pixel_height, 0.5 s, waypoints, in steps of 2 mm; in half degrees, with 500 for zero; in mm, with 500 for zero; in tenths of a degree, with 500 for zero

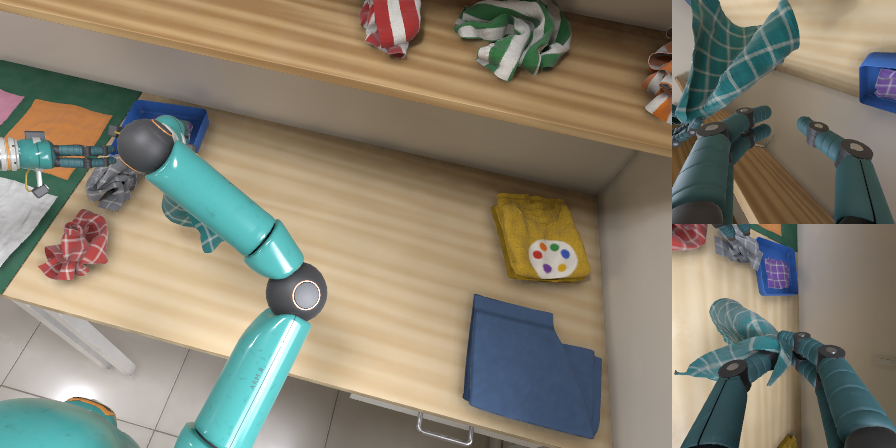R -254 666 587, -11 73 68, 17 -66 73, 0, tips 0 -3 145, 12 1 146, -12 3 147. L -427 754 628, 82 40 40, -57 53 63, 28, tips 0 23 146, 12 -22 147, -12 -22 146. Base. Camera 1842, 5 84 53, 100 -6 0

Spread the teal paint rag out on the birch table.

R172135594499498491500t500528480i500478486m500474485 L107159535515505500508t500503500i500496500m500496500 B501500500
